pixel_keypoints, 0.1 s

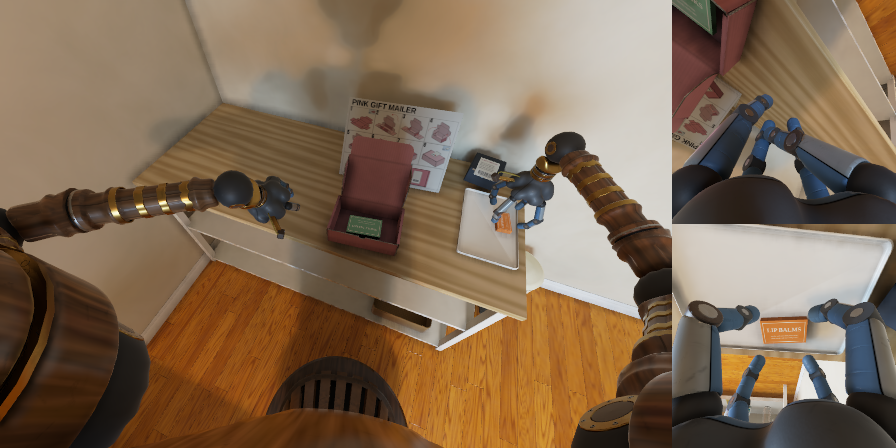R 609 -41 929, 0 57 82, 88 -39 28, 97, tips 0 -59 179, 58 0 179, 0 58 179, -58 0 179. L -164 -63 849, 21 4 98, -30 95 2, 0, tips 0 -28 160, 32 -5 189, -1 -36 190, -25 -4 188. Base. Head 8 55. Camera 1608, 0 -57 -82

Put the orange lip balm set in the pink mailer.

R690450507657494505682474508t500500500i500500500m500501500r500500500 L432462500t500499499i500500500m500502499r492500501 B500500500 E501500
